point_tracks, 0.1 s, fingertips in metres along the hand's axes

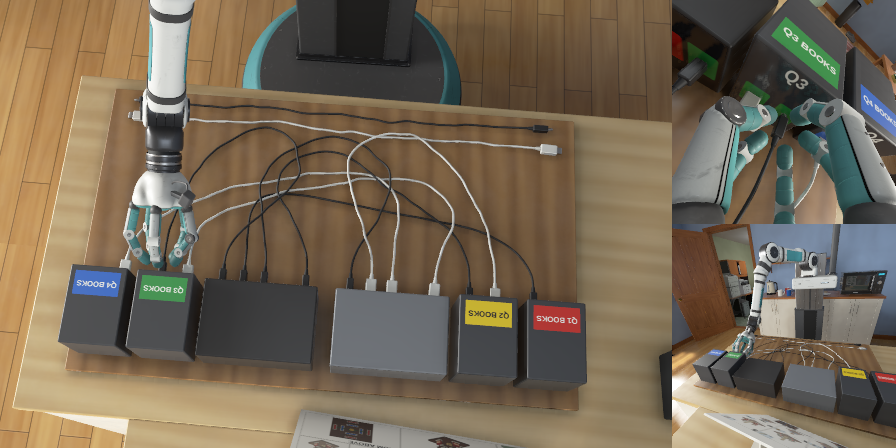R -299 55 1389, -7 98 20, -94 -13 32, 33, tips 0 -25 146, 23 -7 146, 14 19 146, -14 21 146, -24 -9 146. Base. Camera 1412, 0 -31 -95
0: (162.3, 186.3, 1.365)
1: (174.3, 257.6, 1.381)
2: (147.2, 253.1, 1.398)
3 thumb: (0.000, -0.025, 0.146)
4 index: (0.023, -0.007, 0.146)
5 middle: (0.014, 0.019, 0.146)
6 ring: (-0.014, 0.021, 0.146)
7 little: (-0.024, -0.009, 0.146)
base: (0.000, 0.000, 0.000)

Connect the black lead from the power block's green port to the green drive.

0: (164.2, 182.9, 1.376)
1: (176.4, 253.8, 1.391)
2: (148.9, 249.3, 1.409)
3 thumb: (0.000, -0.026, 0.147)
4 index: (0.024, -0.008, 0.147)
5 middle: (0.015, 0.021, 0.147)
6 ring: (-0.015, 0.022, 0.146)
7 little: (-0.025, -0.009, 0.146)
